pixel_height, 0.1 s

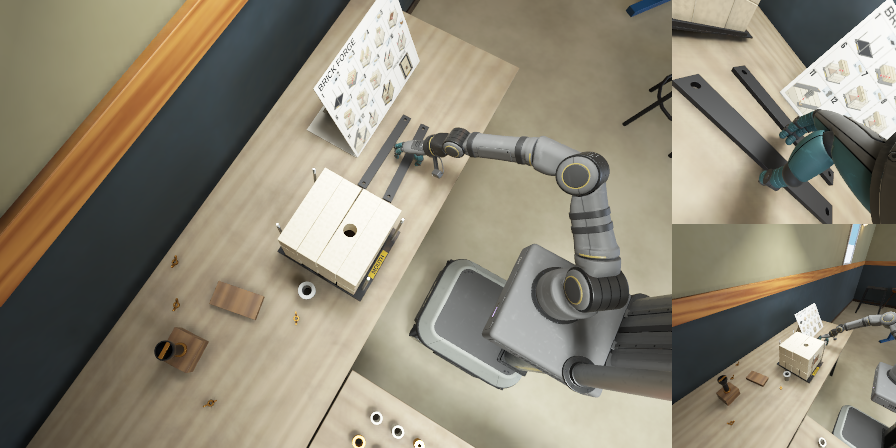R 227 1212 550, 0 100 0, -89 0 45, 52, tips 13 8 105, 18 72 106, 4 72 105. Base. Camera 1243, 0 96 27, 100 0 0

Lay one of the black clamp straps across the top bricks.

R406160021500500500495t500503500i500497500m500496500
